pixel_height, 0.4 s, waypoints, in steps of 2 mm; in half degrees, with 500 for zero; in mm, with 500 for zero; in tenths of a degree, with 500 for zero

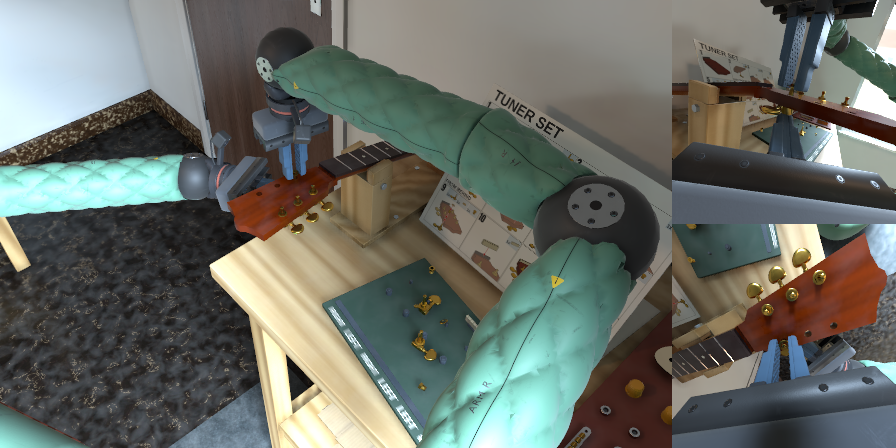R -76 690 813, 0 100 0, -87 0 -49, 14. L -85 746 818, 90 -17 -40, -41 0 -91, 0. Base. Camera 1719, -1 71 70, 100 1 0

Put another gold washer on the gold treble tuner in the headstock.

R294171511500500500498 L290189488500499498500 B500500500
